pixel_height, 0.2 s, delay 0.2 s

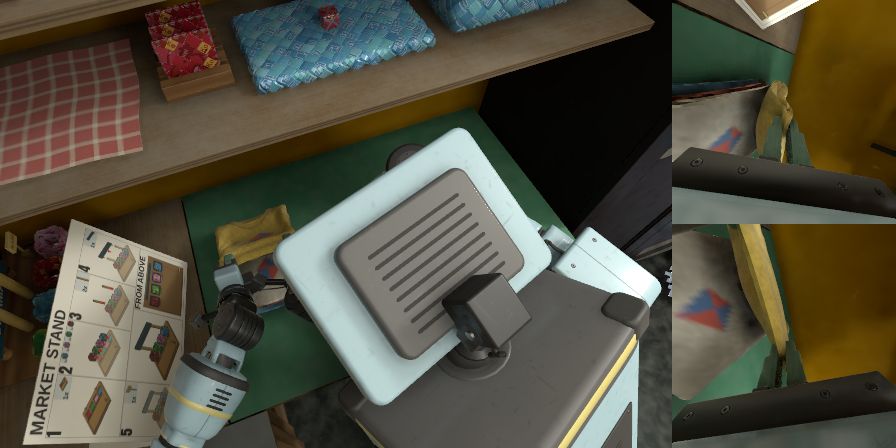R -142 829 457, -29 43 85, -15 -90 41, 8. L -269 830 408, -30 44 84, -14 -90 42, 8. Base. Camera 980, -3 86 52, 100 4 0

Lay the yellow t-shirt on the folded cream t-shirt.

R292254129495500498499 L234275128496500498499 B500500500
